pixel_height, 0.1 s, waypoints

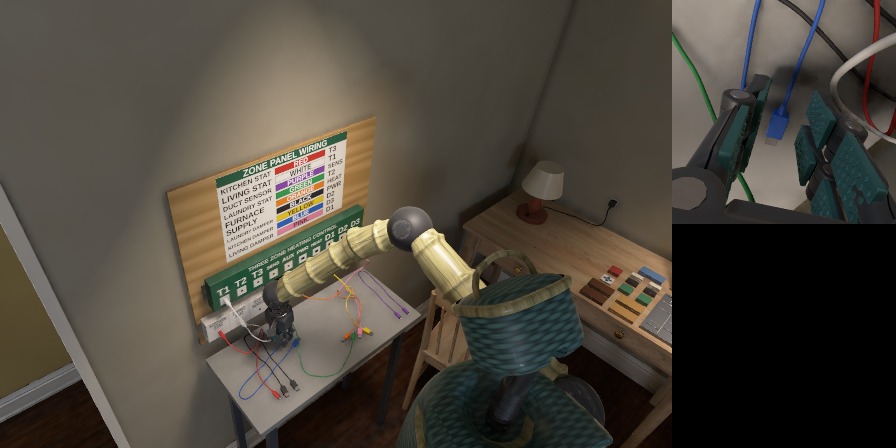R -121 1285 974, 4 100 9, -85 -1 52, 32. Camera 1332, 3 63 78, 100 -5 0

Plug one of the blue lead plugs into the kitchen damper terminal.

R280336043498502501492
